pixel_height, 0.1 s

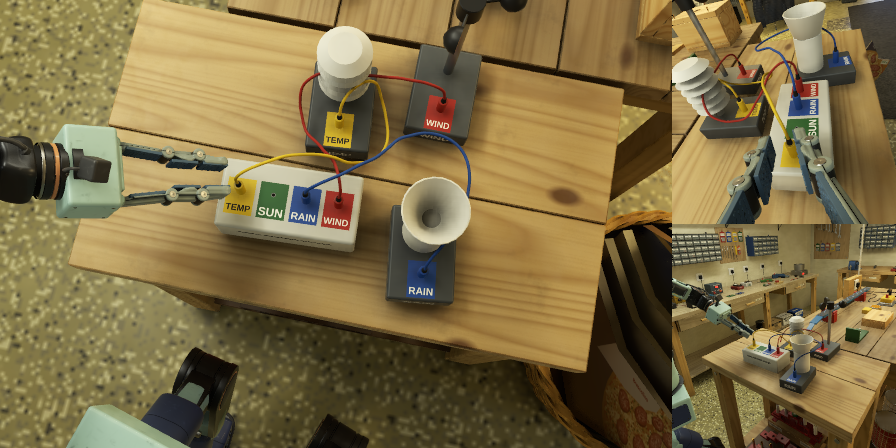R -159 900 252, 83 54 11, 13 0 -99, 24. Base. Camera 1025, 0 98 21, 100 0 0

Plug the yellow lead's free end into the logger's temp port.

R180172160499500505500
